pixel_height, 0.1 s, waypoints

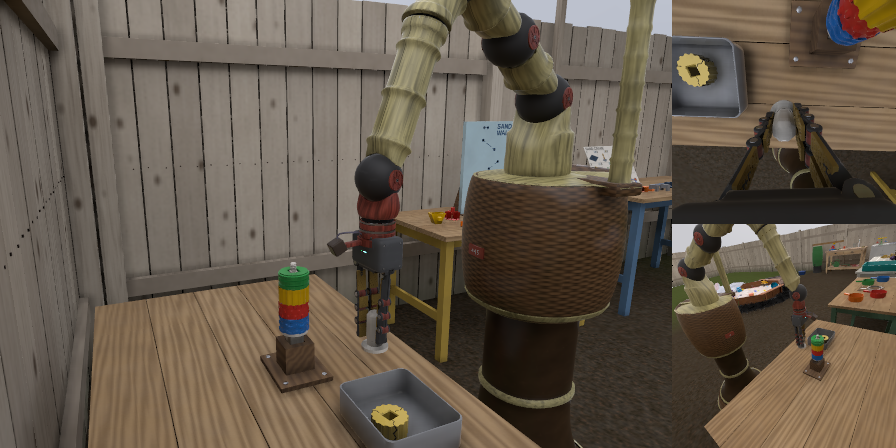R 72 383 813, -1 100 0, -49 0 87, 30. Camera 474, 0 22 97, 100 0 0

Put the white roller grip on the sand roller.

R359291161500500499490
